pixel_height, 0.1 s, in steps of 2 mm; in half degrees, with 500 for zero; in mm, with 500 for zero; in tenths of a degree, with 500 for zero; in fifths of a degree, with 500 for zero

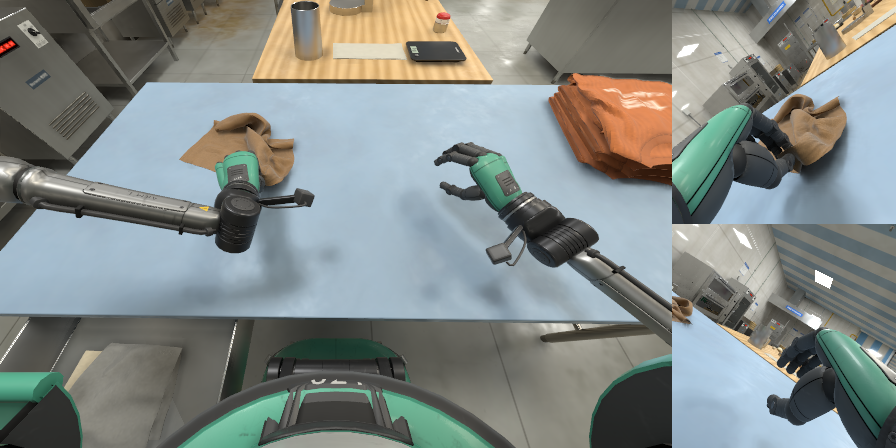R 229 350 340, -38 62 68, -28 -78 56, 37, tips 14 21 124, 21 73 126, 4 73 126, -13 73 122, -28 75 109. L -179 379 352, -15 85 51, 24 53 -81, 0, tips 16 -43 122, 20 -57 125, 4 -57 124, -13 -53 122, -27 -55 109. Base. Head 0 48. Camera 1229, 0 85 52, 100 0 0

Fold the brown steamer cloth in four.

R431170440498495498502t501498501i500500500m500501500r500501500l501501500 L253181425501506500500t500491496i500508497m500502499r500500500l500500500 B500500500
